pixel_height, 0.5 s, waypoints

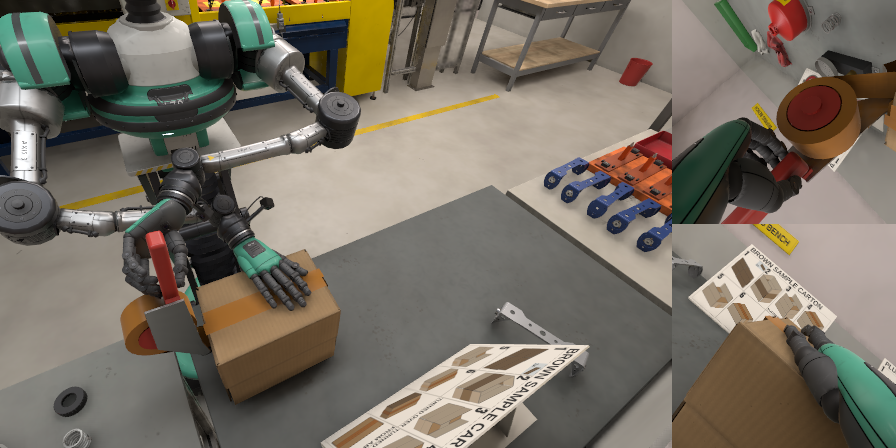R -78 666 450, 33 89 -33, 62 -46 -64, 30, tips 54 104 75, 27 146 92, 5 153 102, -18 145 98, -40 124 85. L -230 471 328, 53 12 -84, 84 -23 50, 16, tips 20 -37 124, 21 -69 124, 4 -65 125, -11 -61 119, -27 -66 109. Base. Camera 796, 5 70 71, 100 -7 0

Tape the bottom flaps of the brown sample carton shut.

R280294118500501503499t503499500i500498504m499498503r499498501l499500499 L171281325519500468485t492475489i500520493m501504498r499500501l500500500 B500500500
